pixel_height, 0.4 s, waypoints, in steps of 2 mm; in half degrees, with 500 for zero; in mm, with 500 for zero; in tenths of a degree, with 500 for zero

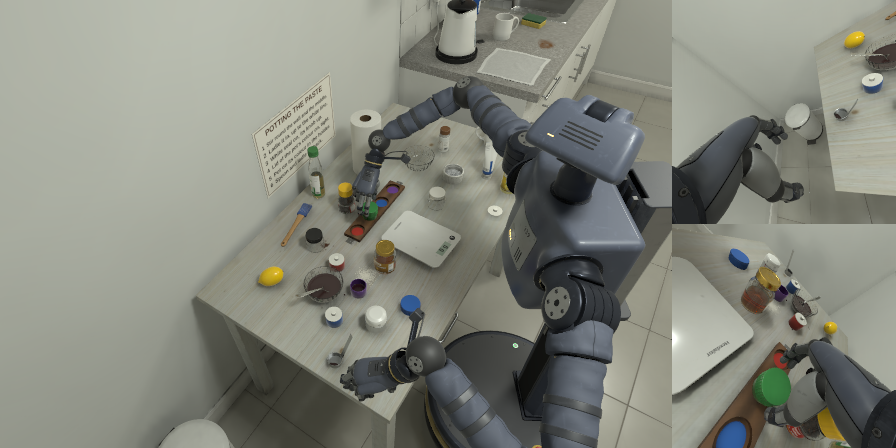R 31 1139 1139, -5 100 2, -44 -1 -90, 70, tips 15 4 124, 24 90 126, 6 89 125, -10 40 64, -22 40 58. L 6 1005 440, -1 100 0, 99 1 -16, 70, tips 15 -4 125, 24 -89 125, 6 -90 126, -10 -41 66, -21 -39 60. Base. Camera 1957, -5 73 68, 100 7 0

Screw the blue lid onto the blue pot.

R373204433501486499500t500499500i500500500m500500500r500500501l500499501 L370385476500500500501t500501500i500499500m500500500l500500500 B500500500
